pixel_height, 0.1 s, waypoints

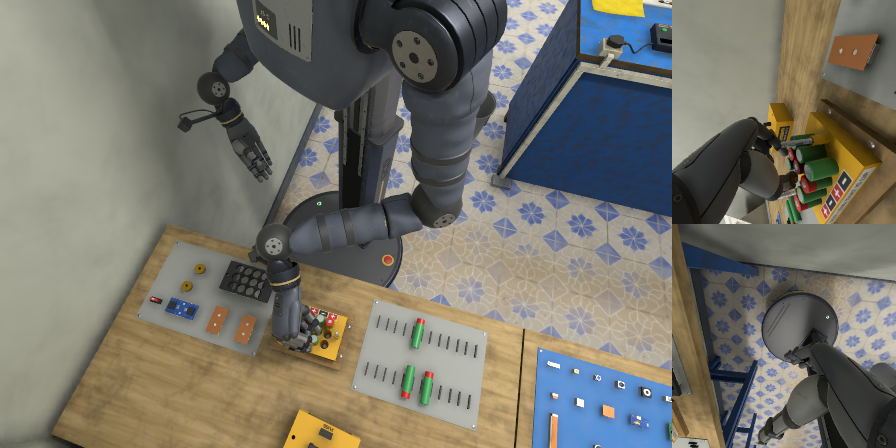R -200 776 526, 61 37 -70, -21 93 31, 96, tips 15 -12 123, 21 106 124, 4 106 125, -13 107 122, -28 104 102. L -58 774 112, 61 72 -32, 45 2 89, 13, tips 15 -27 124, 16 -67 126, 7 -43 68, -10 -41 60, -22 -40 54. Base. Camera 847, -1 90 44, 100 1 0

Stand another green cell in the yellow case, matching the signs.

R260171071500500500500 L310337079500500500501t500500500i499500500m500500503r500501503l500501502 B500500500
